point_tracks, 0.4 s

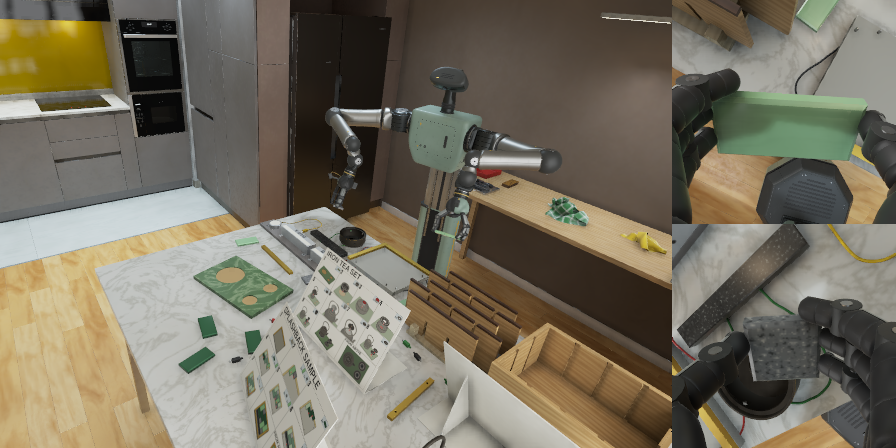R 5 -101 2128, -38 91 16, -8 -21 97, 46, tips 0 -33 145, 23 18 144, 0 31 147, -23 31 146. L 459 36 1729, -29 96 4, -88 -29 38, 98, tips 0 60 145, 23 -37 147, 0 -55 147, -23 -55 147. Base. Camera 1080, 7 -88 -47
0: (345.3, 180.4, 2.108)
1: (336.6, 203.8, 2.096)
2: (335.5, 201.6, 2.160)
3: (0.000, -0.033, 0.145)
4: (0.023, 0.018, 0.144)
5: (0.000, 0.031, 0.147)
6: (-0.023, 0.031, 0.146)
10: (457.2, 203.5, 1.724)
11: (434.2, 227.6, 1.752)
12: (462.6, 236.1, 1.707)
13: (0.000, 0.060, 0.145)
14: (0.023, -0.037, 0.147)
15: (0.000, -0.055, 0.147)
16: (-0.023, -0.055, 0.147)
base: (0.000, 0.000, 0.000)

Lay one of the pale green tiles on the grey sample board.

0: (345.2, 180.3, 2.109)
1: (336.4, 203.4, 2.103)
2: (335.6, 201.8, 2.153)
3: (0.000, -0.014, 0.140)
5: (0.000, 0.016, 0.143)
6: (-0.023, 0.016, 0.143)
10: (457.1, 203.2, 1.725)
11: (435.8, 227.9, 1.749)
12: (460.7, 235.3, 1.710)
13: (0.000, 0.040, 0.146)
15: (0.000, -0.037, 0.147)
16: (-0.023, -0.038, 0.147)
base: (0.029, 0.071, -0.101)
